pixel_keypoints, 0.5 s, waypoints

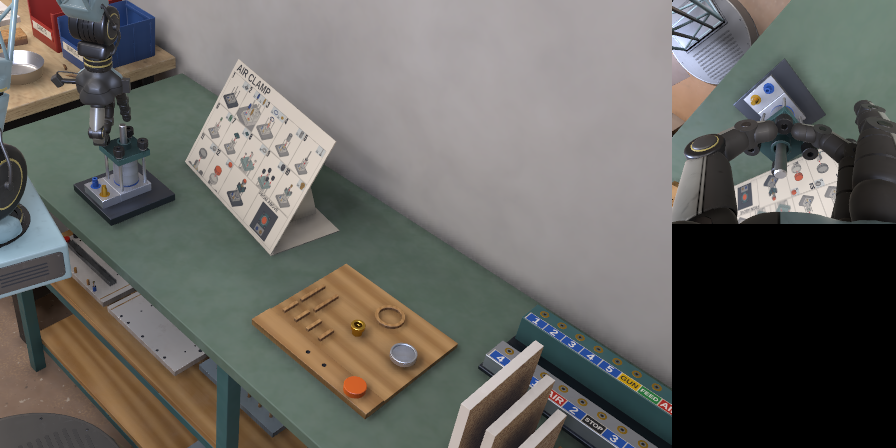R -530 -202 1845, -10 78 61, -1 -62 79, 16, tips 0 -20 159, 30 100 175, 0 19 161, -30 100 175. Camera 1187, 10 -78 -61

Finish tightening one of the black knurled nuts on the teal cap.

R265299501268376499272360502t500499500i500500500m500500501r500500500
